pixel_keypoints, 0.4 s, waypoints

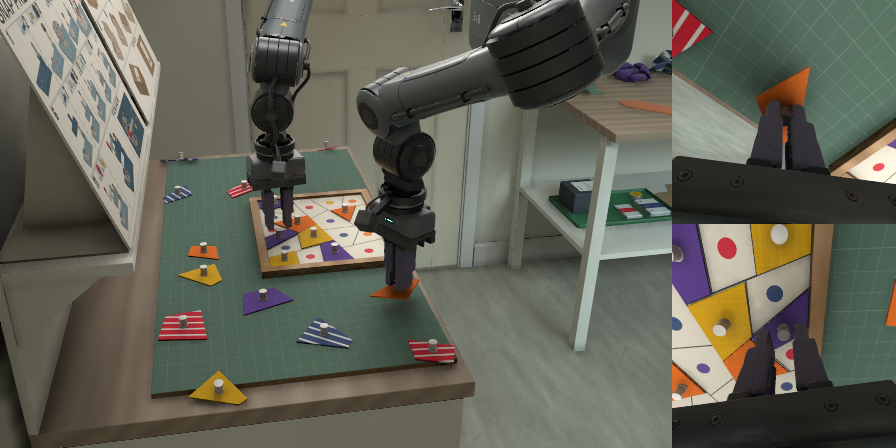R -103 -7 1354, 1 90 44, -95 15 -28, 22. L 97 83 1159, 0 89 45, -64 -34 69, 10. Base. Camera 1499, -1 -90 -44

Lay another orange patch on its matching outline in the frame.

R400397495416495480388495489 L545415587539513578550516588
